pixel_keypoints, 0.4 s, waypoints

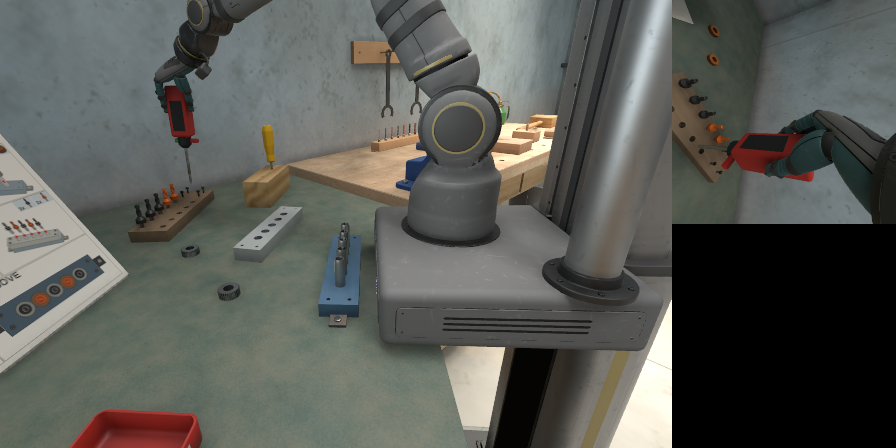R -342 -260 744, -7 58 81, -100 -6 -4, 37, tips 11 20 107, 21 69 108, 1 69 111. Base. Camera 1167, -4 -92 -39

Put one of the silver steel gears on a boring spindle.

R240251358275341380251336369t502527493i499488500m500487498 B500500500
